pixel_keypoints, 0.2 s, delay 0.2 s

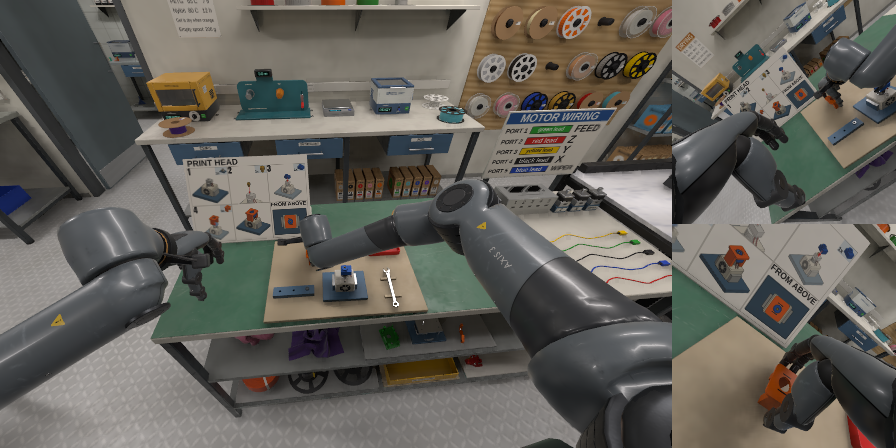R -75 93 832, -1 75 66, -6 -66 75, 66, tips 17 6 124, 27 88 125, 6 88 124, -13 40 67. L -252 100 500, 0 75 66, 7 66 -75, 69, tips 17 -4 123, 27 -89 125, 6 -89 125, -13 -40 67. Camera 668, 0 -75 -66

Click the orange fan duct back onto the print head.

R474500500476554505476528496t500505500i500497500m500494500r500500500 L348507500364605495378547504t500500500i500500500m500500500r500500500
